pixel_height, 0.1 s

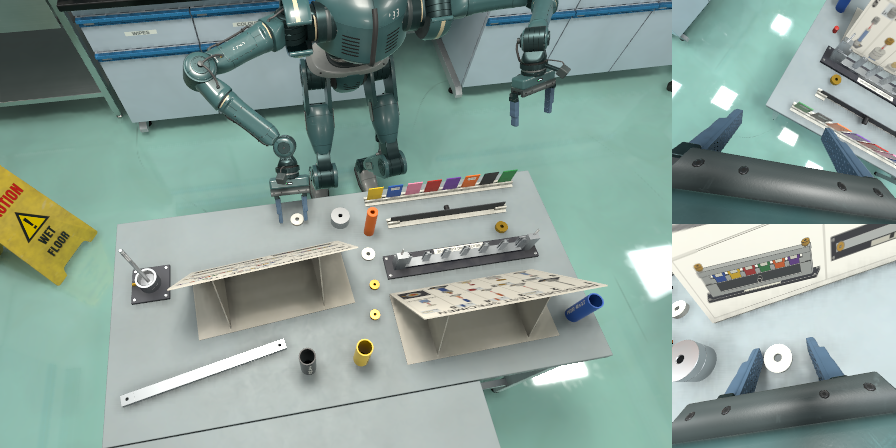R -91 1149 651, 11 70 -71, -99 1 -14, 61. L 590 954 889, 22 86 -45, -89 -1 -45, 110. Base. Camera 1170, 3 88 48, 100 -3 0

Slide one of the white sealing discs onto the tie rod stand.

R292217018500500501460 L531114216500500500500 B500500500
